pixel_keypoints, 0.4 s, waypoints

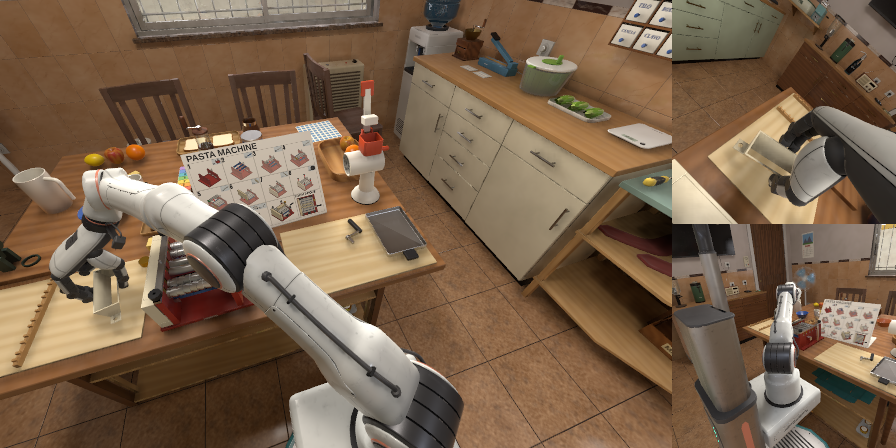R -594 167 714, -1 70 71, -86 36 -37, 36, tips 22 36 176, 34 93 178, 9 93 177, -14 60 80, -31 60 72. Base. Head -18 46. Camera 725, 0 -70 -72

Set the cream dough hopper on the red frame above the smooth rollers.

R251511439291559434273561458t501513497i499493498m500492497r500501500l501499500 B500500500 E501500
